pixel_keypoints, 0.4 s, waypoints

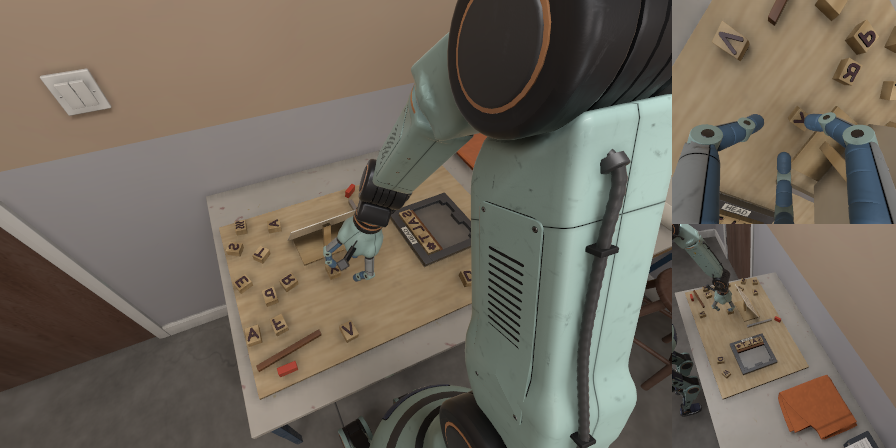R 29 92 703, -21 63 75, -52 -72 46, 54, tips 0 -34 147, 30 17 147, -30 18 147. Base. Camera 711, 0 -62 -79

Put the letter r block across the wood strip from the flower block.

R475527476472593478473546498t500500500i500500500m500500500 B500500500
